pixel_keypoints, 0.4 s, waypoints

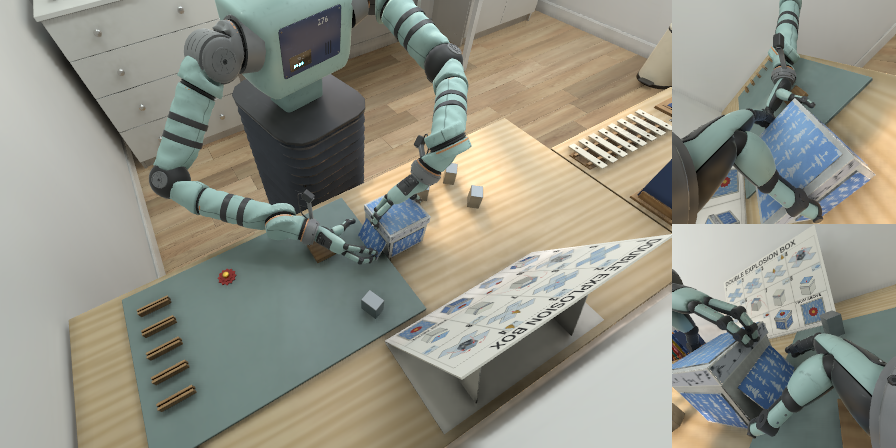R 67 33 838, 87 -12 47, 41 71 -57, 81, tips 12 -17 100, 17 92 103, 4 95 102. L 142 -25 813, 7 59 81, 87 -43 24, 81, tips 13 22 96, 18 -101 96, 3 -102 97. Base. Camera 740, -7 -59 -80

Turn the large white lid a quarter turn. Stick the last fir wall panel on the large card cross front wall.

R475516548509486544527528547t500501501i500503498m500501499 L563429501576470499542495502t500500500i500503502m500500500
